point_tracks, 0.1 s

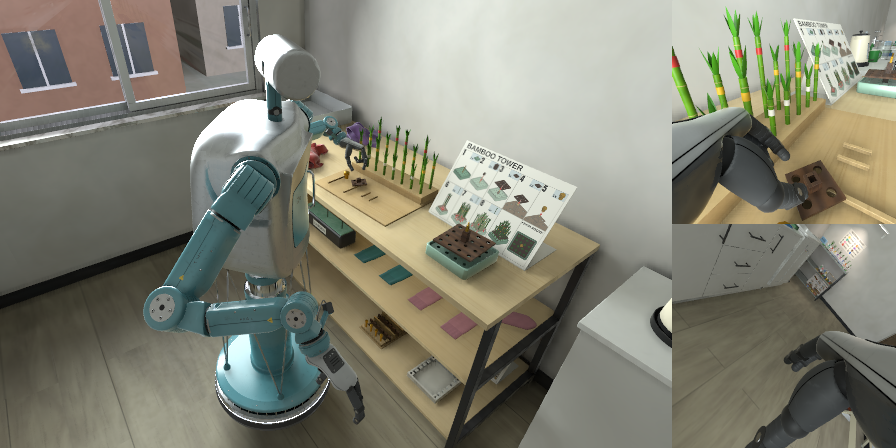R 7 374 899, -3 82 57, 72 41 -55, 96, tips 15 -12 123, 21 106 124, 4 106 125. L 93 -239 1760, 11 99 -7, -99 11 -1, 20, tips 15 -22 124, 15 -71 125, 6 -43 74. Base. Camera 879, 2 -82 -57
0: (340.4, 360.7, 0.831)
1: (319.3, 379.3, 0.932)
2: (358.4, 413.7, 0.867)
3: (0.015, -0.012, 0.123)
4: (0.021, 0.106, 0.124)
5: (0.004, 0.106, 0.125)
10: (353.7, 138.9, 1.769)
11: (352.1, 167.1, 1.760)
12: (361.6, 166.1, 1.760)
13: (0.015, -0.022, 0.124)
14: (0.015, -0.071, 0.125)
15: (0.006, -0.043, 0.074)
base: (0.000, 0.000, 0.000)

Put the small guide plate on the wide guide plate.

0: (340.4, 360.7, 0.831)
1: (319.4, 379.3, 0.932)
2: (358.5, 413.7, 0.867)
10: (354.0, 139.4, 1.768)
11: (352.3, 167.6, 1.759)
12: (361.7, 166.6, 1.760)
14: (0.015, -0.072, 0.126)
15: (0.006, -0.044, 0.074)
